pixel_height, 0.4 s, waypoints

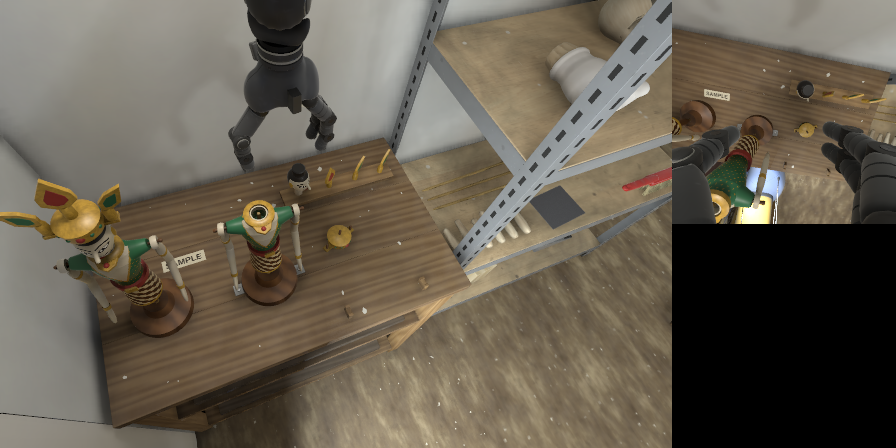R -43 525 448, 0 100 -1, 87 0 49, 108, tips 0 -70 177, 15 60 178, -15 63 178. Base. Camera 801, 8 87 49, 100 -9 0

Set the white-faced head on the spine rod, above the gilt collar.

R294146198502535500470t500514500i500482500m500481500 B500500500
